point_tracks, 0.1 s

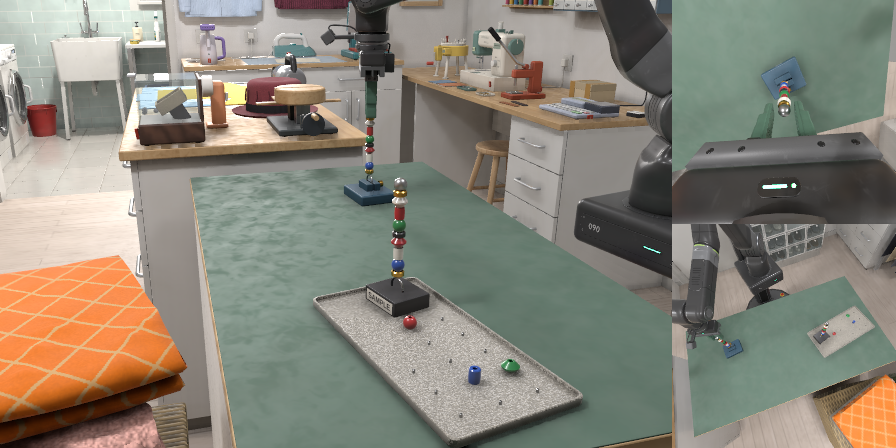R 71 -232 1304, 0 94 34, 0 -34 94, 29. Base. Camera 407, 0 -94 -34
0: (370.7, 48.8, 1.263)
1: (370.3, 111.4, 1.280)
2: (369.1, 107.4, 1.327)
base: (0.000, 0.000, 0.000)

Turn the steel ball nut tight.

0: (370.7, 48.7, 1.263)
1: (370.6, 112.2, 1.270)
2: (368.9, 106.5, 1.336)
